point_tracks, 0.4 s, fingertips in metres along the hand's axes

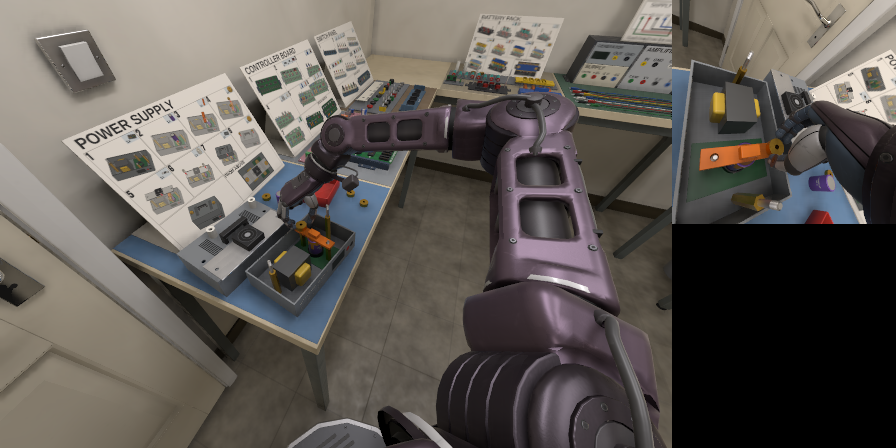R -76 -6 554, 1 70 72, -97 19 -16, 24, tips 13 21 104, 20 57 105, 5 57 105, -9 36 47, -18 35 43. Base. Head -31 46. Camera 483, 0 -70 -72
0: (292.5, 174.2, 0.468)
1: (309.8, 218.5, 0.558)
2: (289.8, 222.3, 0.551)
3 thumb: (0.013, 0.021, 0.104)
4 index: (0.020, 0.057, 0.105)
5 middle: (0.005, 0.057, 0.105)
6 ring: (-0.009, 0.036, 0.047)
7 little: (-0.018, 0.035, 0.043)
base: (0.000, 0.000, 0.000)
head: (-0.538, 0.798)

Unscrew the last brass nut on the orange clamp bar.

0: (292.2, 174.5, 0.466)
1: (308.6, 223.6, 0.546)
2: (290.4, 218.1, 0.558)
4 index: (0.020, 0.058, 0.105)
5 middle: (0.005, 0.058, 0.105)
6 ring: (-0.009, 0.034, 0.052)
7 little: (-0.018, 0.034, 0.047)
